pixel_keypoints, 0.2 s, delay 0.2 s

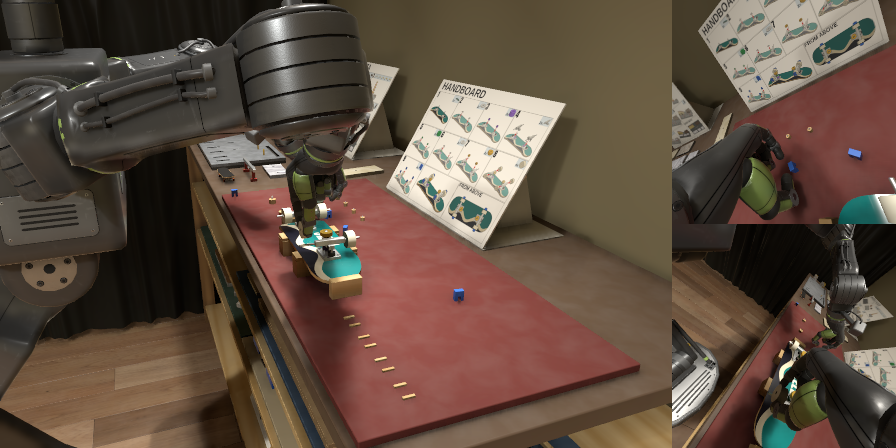R -50 0 864, 0 93 36, -33 -34 88, 12, tips 15 28 124, 15 65 125, 6 45 63, -10 42 56, -22 41 51. L -24 -42 1162, 1 93 36, -76 24 -61, 12, tips 18 -28 106, 18 -66 108, 6 -44 74, -10 -40 66, -21 -39 59. Base. Camera 425, -1 -93 -36

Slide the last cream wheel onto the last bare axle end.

R450412507454525513451518501t501513496i502486496m500500500r500500500l501500500 L487385500t500500500i500500500m500500500r500500500l500500500 B500500500
